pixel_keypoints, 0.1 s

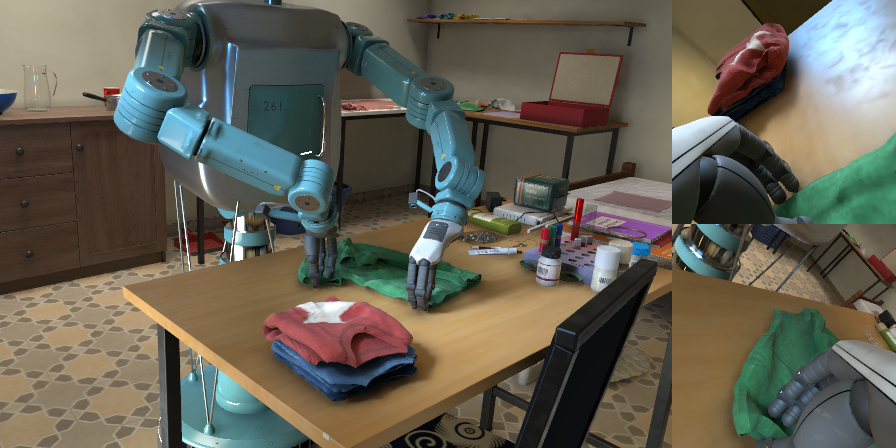R -31 98 1181, -4 96 29, 29 -26 92, 22, tips 16 28 125, 21 63 125, 4 66 125. L 150 129 1102, -4 96 28, 47 -23 85, 23, tips 15 -26 124, 21 -65 125, 4 -65 125. Base. Camera 440, 4 -96 -28

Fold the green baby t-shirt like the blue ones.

R485486502480583505485574498t500511497i500495498m500497499 L591512502589605500581615504t500497500i500503500m500503500
